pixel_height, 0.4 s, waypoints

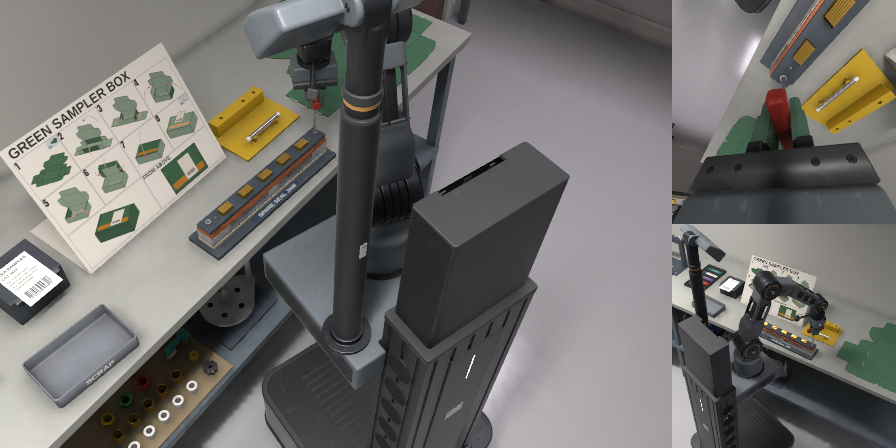R -27 996 1170, 1 100 -1, -98 1 -18, 17. Base. Camera 1168, 2 77 63, 100 -2 0

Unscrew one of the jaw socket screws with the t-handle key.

R313099167499398501484 B500500501
